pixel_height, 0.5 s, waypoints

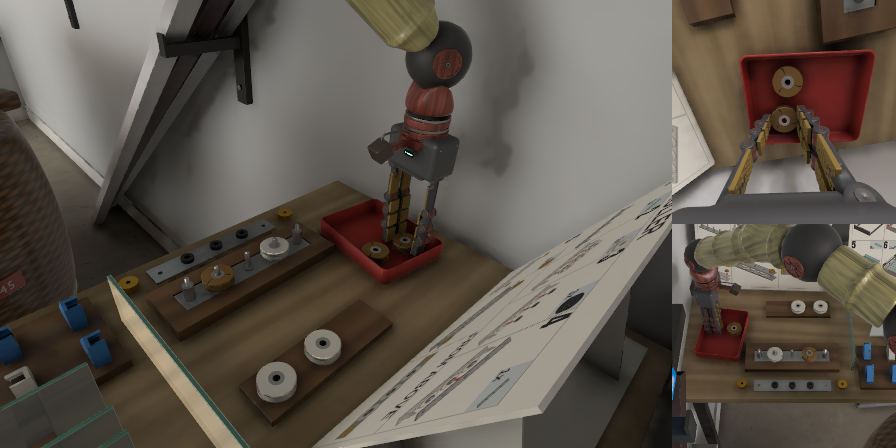R 135 389 555, 0 100 0, -60 0 80, 41. Camera 418, 3 56 83, 100 -5 0

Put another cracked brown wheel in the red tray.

R406234029500500500510
